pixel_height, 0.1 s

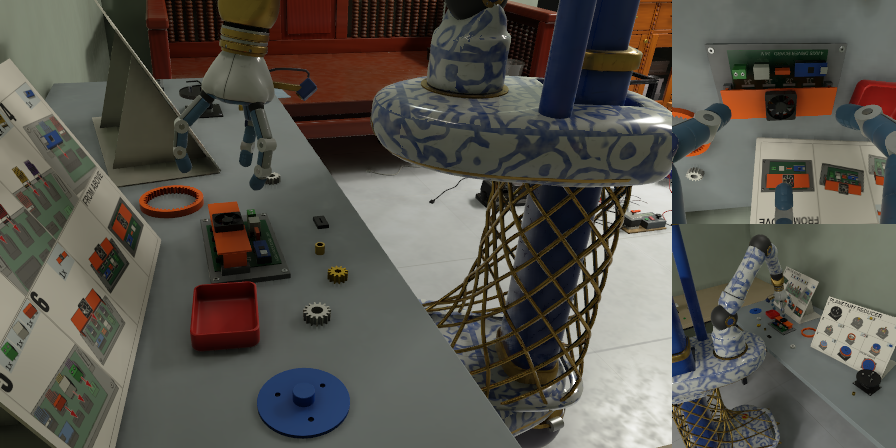R -134 299 730, -15 98 -13, -23 -16 -96, 98, tips 0 -58 146, 49 28 146, -49 28 147. Base. Camera 427, 1 46 89, 100 -3 0

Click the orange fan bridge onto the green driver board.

R236148148482500519503t500499500i501501500m499501500 B500500500
